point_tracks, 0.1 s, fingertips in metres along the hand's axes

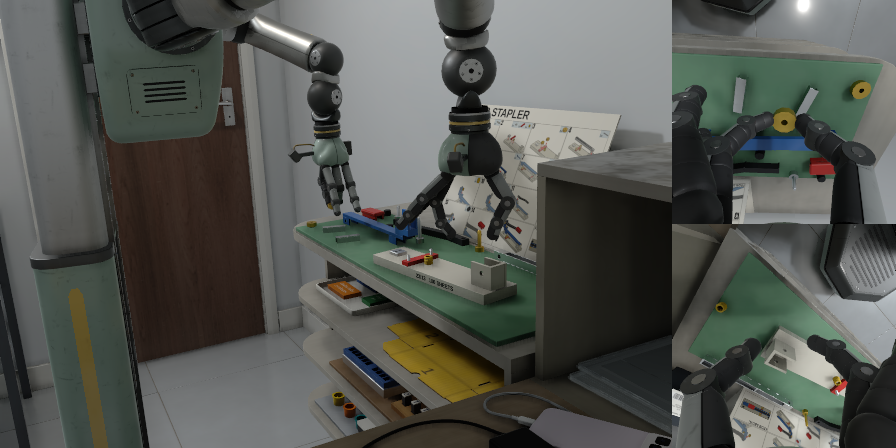R 203 7 1012, 6 97 25, -94 -3 35, 45, tips 0 -32 145, 23 102 129, 0 31 146, -23 101 130. L -7 -51 1523, 7 96 26, -39 -21 90, 19, tips 0 19 144, 23 -79 145, 0 -17 146, -23 -84 143. Base. Camera 1203, -6 -97 -25
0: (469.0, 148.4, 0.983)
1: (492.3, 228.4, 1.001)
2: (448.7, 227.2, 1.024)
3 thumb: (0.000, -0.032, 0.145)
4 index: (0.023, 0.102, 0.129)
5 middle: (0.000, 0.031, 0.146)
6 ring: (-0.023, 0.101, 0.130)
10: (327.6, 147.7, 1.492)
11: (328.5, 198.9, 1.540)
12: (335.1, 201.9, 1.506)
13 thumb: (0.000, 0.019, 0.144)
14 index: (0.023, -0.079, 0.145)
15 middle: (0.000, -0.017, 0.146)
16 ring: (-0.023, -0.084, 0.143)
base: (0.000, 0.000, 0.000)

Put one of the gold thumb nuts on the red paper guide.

0: (475.8, 152.6, 1.002)
1: (498.5, 229.3, 1.030)
2: (455.4, 231.5, 1.034)
3 thumb: (0.000, -0.033, 0.145)
6 ring: (-0.023, 0.103, 0.129)
10: (334.6, 150.1, 1.436)
11: (335.3, 204.0, 1.476)
12: (341.5, 205.7, 1.456)
13 thumb: (0.000, 0.011, 0.142)
14 index: (0.023, -0.078, 0.146)
15 middle: (0.000, -0.005, 0.141)
16 ring: (-0.023, -0.088, 0.139)
base: (0.000, 0.000, 0.001)
